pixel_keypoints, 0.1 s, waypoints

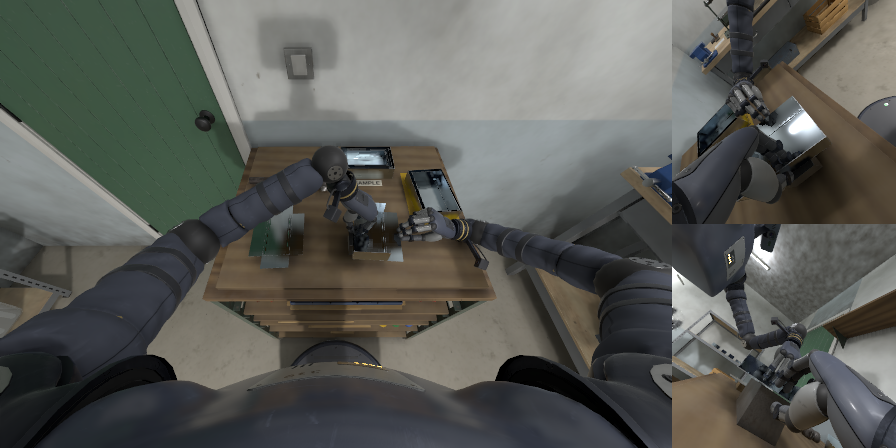R 189 30 624, -91 24 35, -42 -51 -75, 20, tips 15 29 124, 23 64 126, 6 64 126, -10 40 66, -21 39 59. L 50 15 613, -20 54 82, -98 -17 -13, 0, tips 15 -40 123, 25 -52 125, 6 -52 124, -10 -43 56, -22 -42 51. Base. Head 0 56. Camera 615, 0 -56 -83

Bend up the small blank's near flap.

R612499502567518495564510508t500505500i500494500m500494500r500500500l500500500 L545469499525508498532510499t505465480i495512494m499517489r500500500l500500500 B500500499 E504496
